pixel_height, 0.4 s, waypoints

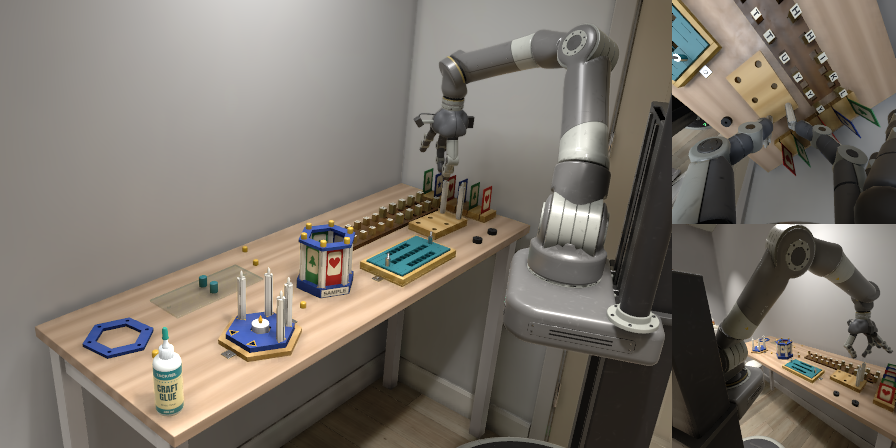R 331 622 1832, -1 100 5, -13 -5 99, 28, tips 0 -26 175, 30 124 157, 0 25 178, -30 125 157. Base. Camera 788, 2 40 91, 100 -4 0

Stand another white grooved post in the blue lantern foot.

R447167159501500499501t500501500i500500500m500500500r500500500 B500500500
